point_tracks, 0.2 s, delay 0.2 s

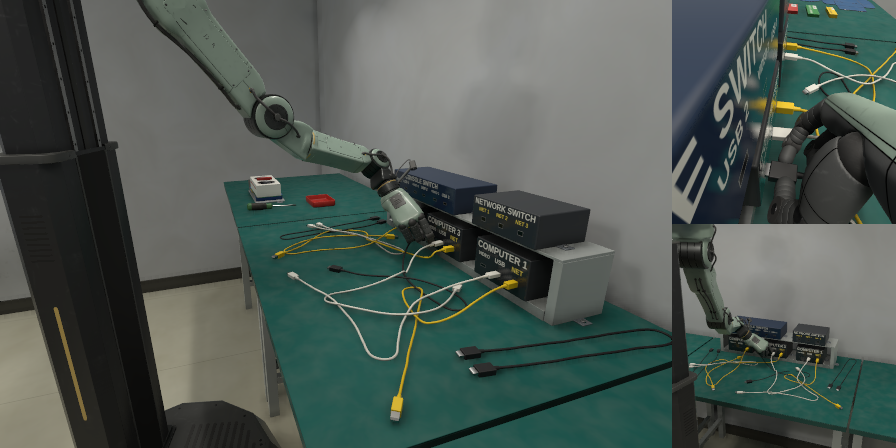R 251 46 1072, 48 78 39, 11 39 -91, 4, tips 20 40 128, 28 72 132, 8 54 76, -13 52 67. Base. Camera 1211, -2 -95 -30
0: (406.6, 205.1, 1.025)
1: (422.6, 237.5, 1.083)
2: (425.4, 241.2, 1.061)
3: (0.020, 0.040, 0.128)
4: (0.028, 0.072, 0.132)
5: (0.008, 0.054, 0.076)
6: (-0.013, 0.052, 0.067)
base: (0.000, 0.000, 0.000)

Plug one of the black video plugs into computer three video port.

0: (407.0, 205.4, 1.028)
1: (423.2, 238.4, 1.083)
2: (425.6, 241.3, 1.064)
3: (0.024, 0.055, 0.121)
4: (0.027, 0.055, 0.122)
6: (-0.013, 0.051, 0.067)
